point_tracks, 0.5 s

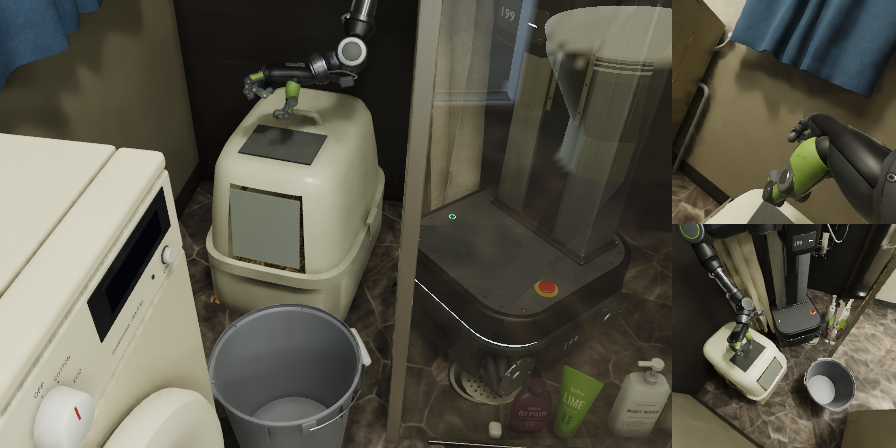R -153 -239 1373, -53 81 25, -84 -45 -32, 33, tips 18 16 102, 19 80 97, 6 50 71, -12 46 64, -26 44 58. Camera 1241, 0 -77 -64
0: (290.3, 54.6, 1.343)
1: (271.3, 112.4, 1.381)
2: (248.7, 99.3, 1.364)
3: (0.018, 0.016, 0.102)
4: (0.019, 0.080, 0.097)
5: (0.006, 0.050, 0.071)
6: (-0.012, 0.046, 0.064)
7: (-0.026, 0.044, 0.058)

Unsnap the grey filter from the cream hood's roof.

0: (290.9, 68.7, 1.381)
1: (269.8, 116.7, 1.449)
2: (253.0, 106.4, 1.436)
3: (0.018, 0.025, 0.097)
4: (0.019, 0.073, 0.097)
5: (0.006, 0.050, 0.070)
6: (-0.013, 0.046, 0.064)
7: (-0.025, 0.044, 0.058)
